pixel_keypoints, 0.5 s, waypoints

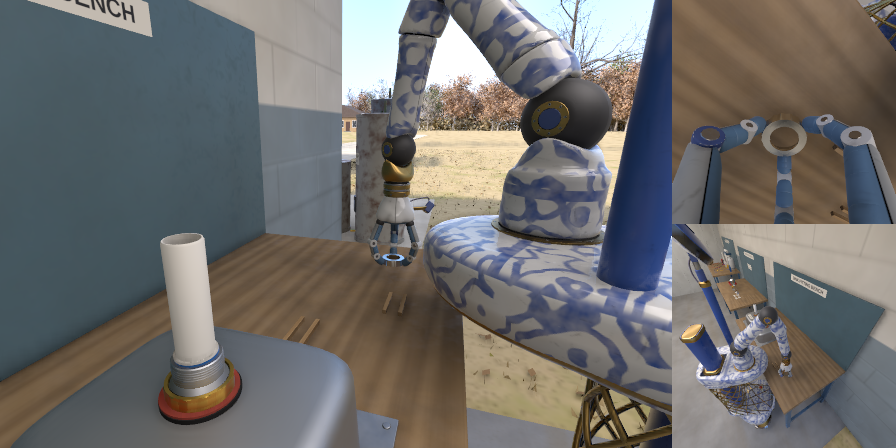R 136 78 833, 0 97 26, -17 26 -95, 47, tips 0 -31 146, 28 16 146, -27 16 146. Base. Camera 349, 0 -96 -27

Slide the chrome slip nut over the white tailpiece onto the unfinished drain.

R512424310507509314517520321t500509497i489494496m512492496 B500500500
